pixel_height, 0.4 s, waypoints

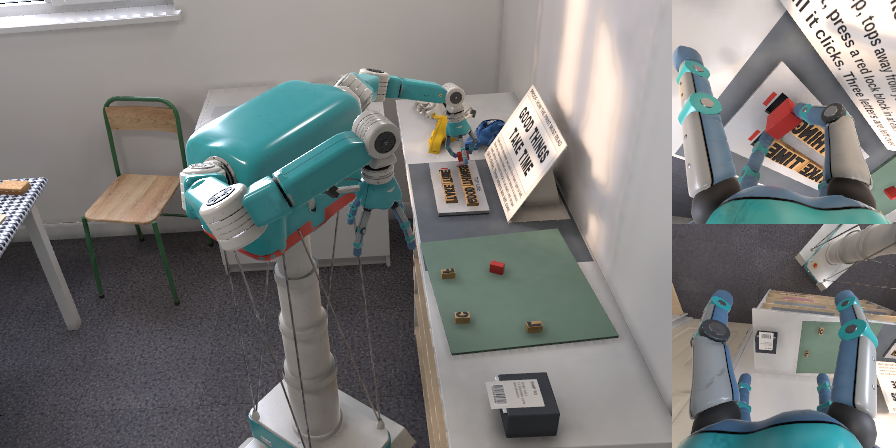R 26 800 1086, 0 100 0, 63 0 78, 126, tips 0 -73 123, 72 0 123, 0 72 123, -72 0 123. L 343 1215 2076, 18 98 -9, 98 -18 0, 34, tips 0 23 123, 93 0 111, 0 -24 124, -91 0 113. Base. Camera 1288, -4 58 81, 100 8 0

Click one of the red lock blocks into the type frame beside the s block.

R379231489 L461152071501500500485t500496499i501500500m500506498r497500498 B500500500
